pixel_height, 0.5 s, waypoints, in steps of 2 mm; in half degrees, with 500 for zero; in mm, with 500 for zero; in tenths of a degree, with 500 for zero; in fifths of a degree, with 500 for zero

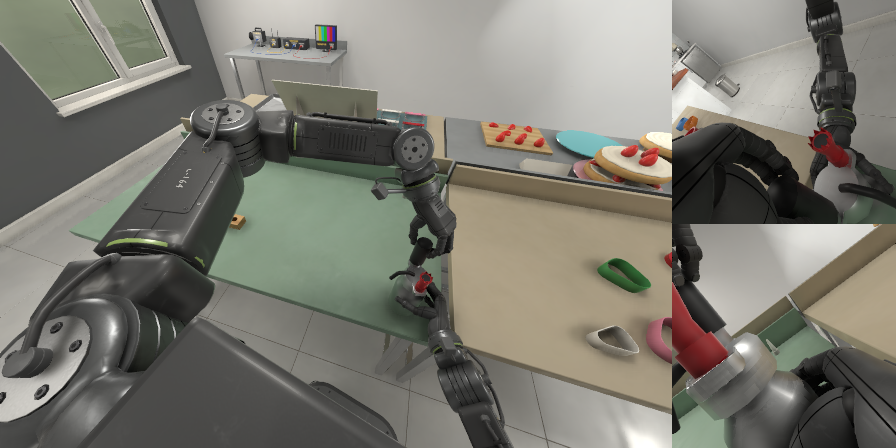R 179 514 244, -67 20 71, 73 0 69, 66, tips 14 0 104, 18 78 105, 4 79 105, -10 79 102, -22 76 91. L 182 379 275, 0 100 -1, -69 0 72, 27, tips 14 -18 105, 20 -58 106, 5 -58 105, -9 -35 48, -18 -34 43. Base. Head 27 48. Camera 1395, 0 75 66, 100 0 0

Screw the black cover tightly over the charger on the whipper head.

R408289439499500500485t499549488i498469497m499485499r500493500l500498501 L423246508501394501509t499504500i500495500m500496500r500500501l500501500 B500500500
